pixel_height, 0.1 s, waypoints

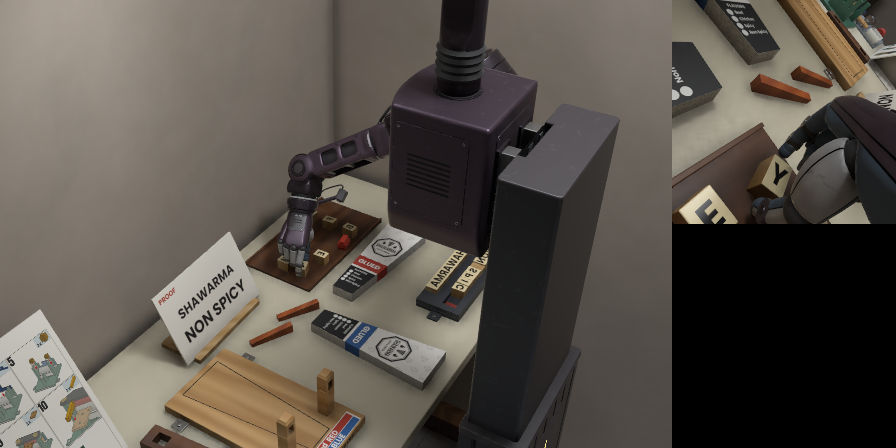R -78 1119 1390, 0 100 0, -25 0 -97, 25, tips 13 13 104, 13 65 106, 6 37 62, -9 34 55, -18 33 50. Base. Camera 1151, 0 59 81, 100 1 0

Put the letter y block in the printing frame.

R301264032500500500496t500505500i500494500m500500499r500500500l501500499 B500500500
